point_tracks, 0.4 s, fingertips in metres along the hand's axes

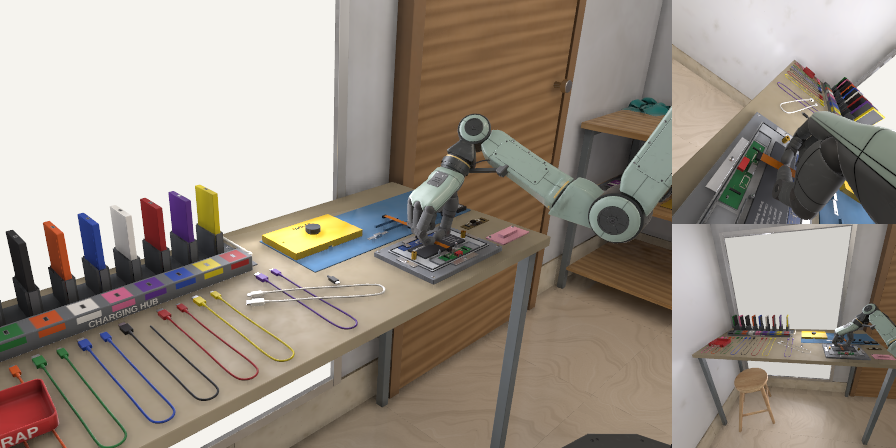R 211 42 1321, -5 93 37, -78 20 -59, 0, tips 22 44 128, 25 66 130, 8 53 82, -13 49 74. Base. Camera 1388, 1 -92 -39
0: (436.9, 190.8, 1.276)
1: (433.8, 241.2, 1.327)
2: (427.6, 243.2, 1.315)
3 thumb: (0.022, 0.044, 0.128)
4 index: (0.025, 0.066, 0.130)
5 middle: (0.008, 0.053, 0.082)
6 ring: (-0.013, 0.049, 0.074)
base: (0.000, 0.000, 0.000)

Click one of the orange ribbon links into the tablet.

0: (436.3, 192.1, 1.278)
1: (433.7, 242.5, 1.328)
2: (427.5, 244.5, 1.316)
3 thumb: (0.023, 0.047, 0.127)
4 index: (0.025, 0.063, 0.129)
